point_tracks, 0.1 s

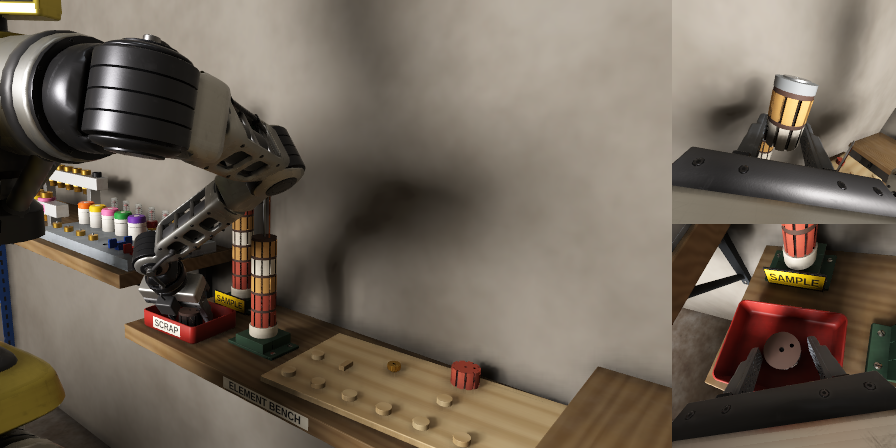R -287 179 1084, 10 62 78, 98 7 -18, 64. L -292 -202 1084, 94 -4 33, 33 21 -92, 44. Base. Camera 442, 3 -98 -21
0: (169.2, 280.8, 0.990)
1: (169.8, 311.2, 1.091)
2: (209.3, 315.7, 1.076)
10: (122.1, 119.1, 1.045)
11: (188.5, 121.1, 1.054)
12: (185.9, 120.0, 1.114)
base: (0.000, 0.000, 0.000)

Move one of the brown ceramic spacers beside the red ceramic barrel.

0: (171.7, 271.2, 1.002)
1: (170.7, 308.7, 1.094)
2: (208.7, 315.1, 1.073)
10: (122.0, 118.8, 1.044)
11: (188.2, 120.7, 1.059)
12: (186.0, 119.7, 1.109)
